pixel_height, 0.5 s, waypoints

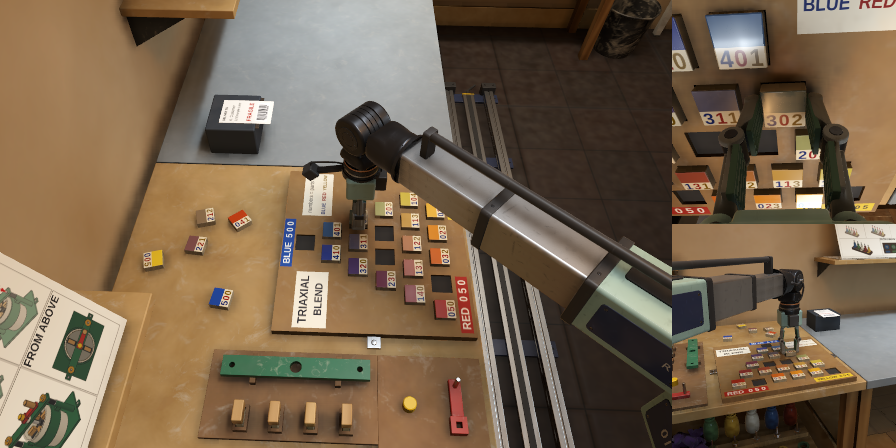R 47 804 634, 0 100 0, 4 0 100, 35. Base. Camera 842, 0 80 60, 100 0 0

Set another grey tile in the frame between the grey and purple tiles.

R358216031500500500515 B500500500
